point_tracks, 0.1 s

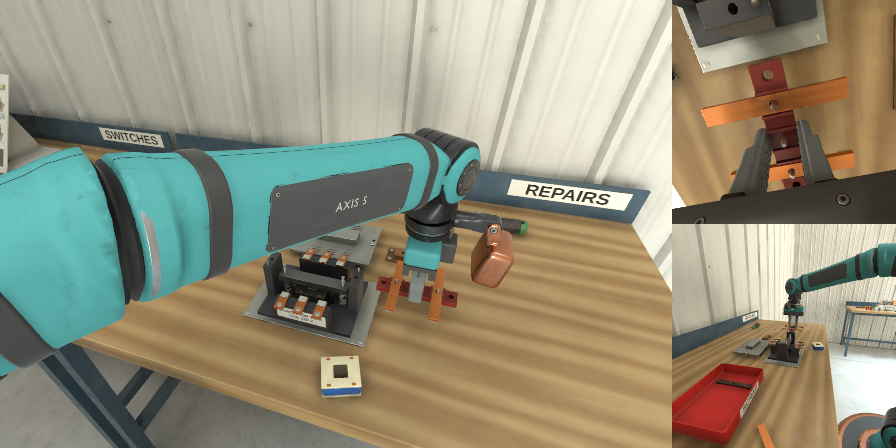R 135 106 588, 1 81 59, 31 -56 77, 25. Base. Camera 515, -2 -81 -59
0: (425.9, 229.0, 0.517)
1: (413.9, 296.3, 0.570)
2: (417.4, 277.2, 0.605)
base: (0.000, 0.000, 0.000)

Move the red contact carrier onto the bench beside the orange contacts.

0: (432.3, 256.0, 0.543)
1: (421.5, 312.3, 0.606)
2: (422.9, 303.7, 0.622)
